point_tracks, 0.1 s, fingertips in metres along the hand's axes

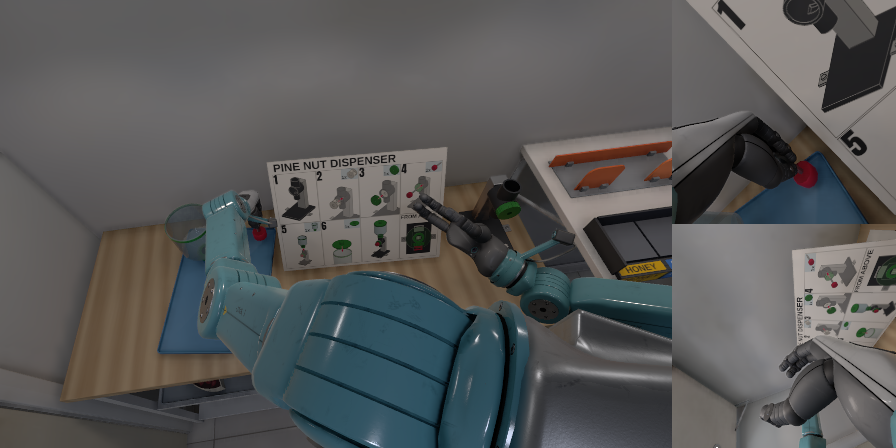R 160 -25 566, -74 -48 -47, -35 -31 88, 55, tips 15 12 125, 21 82 125, 4 82 125. L -205 -5 923, 3 55 84, 8 83 -55, 0, tips 15 -38 123, 21 -52 125, 4 -52 124. Base. Camera 836, -3 -55 -84
0: (477.6, 241.3, 0.622)
1: (451.0, 214.0, 0.532)
2: (422.3, 201.0, 0.599)
3 thumb: (0.015, 0.012, 0.125)
4 index: (0.021, 0.082, 0.125)
5 middle: (0.004, 0.082, 0.125)
10: (244.9, 192.3, 0.823)
11: (255.7, 224.2, 0.918)
12: (256.1, 217.8, 0.929)
13 thumb: (0.015, -0.038, 0.123)
14 index: (0.021, -0.052, 0.125)
15 middle: (0.004, -0.052, 0.124)
base: (0.000, 0.000, 0.000)

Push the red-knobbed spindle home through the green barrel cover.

0: (477.3, 241.8, 0.623)
1: (450.7, 214.9, 0.533)
2: (421.9, 201.7, 0.600)
3 thumb: (0.015, 0.011, 0.125)
10: (239.3, 186.8, 0.794)
11: (251.9, 220.0, 0.889)
12: (252.5, 213.4, 0.900)
13 thumb: (0.017, -0.045, 0.120)
14 index: (0.020, -0.045, 0.122)
15 middle: (0.004, -0.051, 0.124)
